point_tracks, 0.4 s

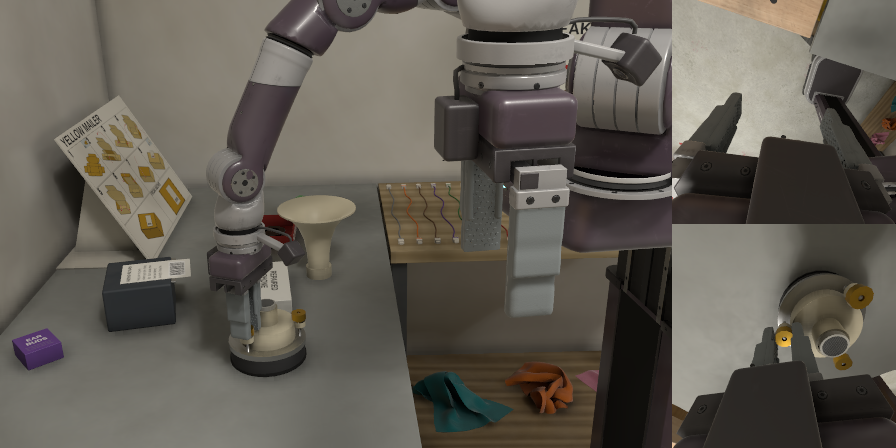R -129 145 1031, 2 93 36, 36 -34 87, 20. L 114 26 493, 4 93 36, -10 -36 93, 94. Base. Camera 1399, -3 -93 -36
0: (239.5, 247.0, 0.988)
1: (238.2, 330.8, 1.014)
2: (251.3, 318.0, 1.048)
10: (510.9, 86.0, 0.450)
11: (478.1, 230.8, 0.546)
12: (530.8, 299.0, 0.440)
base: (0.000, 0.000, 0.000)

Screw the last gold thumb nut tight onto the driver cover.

0: (240.1, 246.6, 0.989)
1: (236.1, 328.3, 1.020)
2: (254.9, 320.2, 1.042)
10: (511.4, 85.7, 0.450)
11: (478.4, 230.7, 0.547)
12: (531.2, 298.6, 0.441)
